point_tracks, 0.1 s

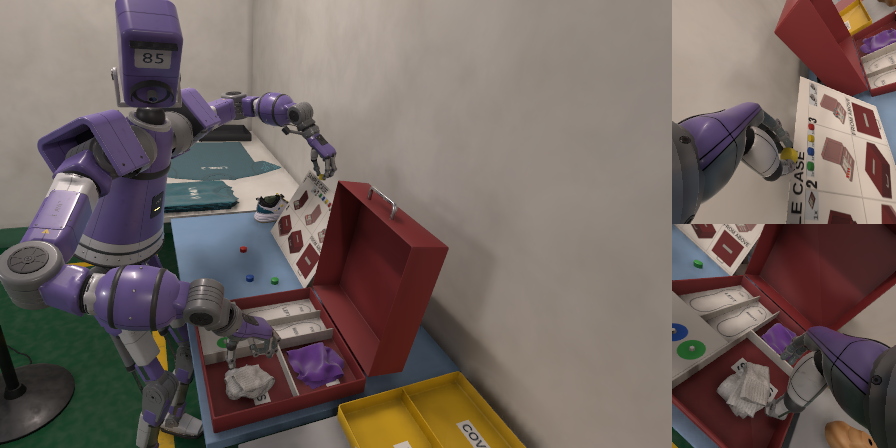R -190 295 923, -11 89 44, 81 -17 56, 70, tips 15 4 125, 23 89 126, 6 90 126, -10 40 66. L -47 -176 1472, -1 83 55, -82 -33 48, 17, tips 15 -30 124, 24 -61 125, 6 -63 125, -10 -43 56. Base. Camera 806, 10 -89 -44
0: (251.0, 312.8, 0.871)
1: (230.3, 363.2, 0.898)
2: (268.0, 349.1, 0.948)
3: (0.015, 0.004, 0.125)
4: (0.023, 0.089, 0.126)
5: (0.006, 0.090, 0.126)
6: (-0.010, 0.040, 0.066)
10: (321.4, 141.4, 1.405)
11: (317.4, 171.8, 1.480)
12: (325.8, 174.7, 1.463)
13: (0.015, -0.030, 0.124)
14: (0.024, -0.061, 0.125)
15: (0.006, -0.063, 0.125)
16: (-0.010, -0.043, 0.056)
base: (0.000, 0.000, 0.000)

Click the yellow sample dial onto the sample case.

0: (251.0, 312.8, 0.871)
1: (230.3, 363.2, 0.898)
2: (268.1, 349.1, 0.948)
3: (0.015, 0.004, 0.124)
6: (-0.010, 0.040, 0.067)
10: (315.2, 147.9, 1.361)
11: (313.3, 179.7, 1.433)
12: (318.4, 181.5, 1.422)
13: (0.018, -0.055, 0.115)
14: (0.022, -0.049, 0.120)
15: (0.005, -0.051, 0.119)
